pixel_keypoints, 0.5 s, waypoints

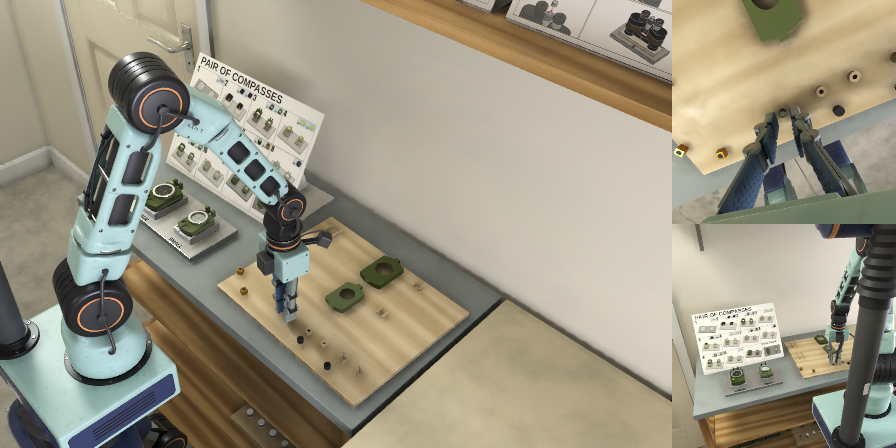R -102 170 1488, -2 76 65, 55 55 -62, 19. Base. Camera 1147, 2 -76 -65

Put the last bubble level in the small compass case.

R448565505443618506455638503 B500500500
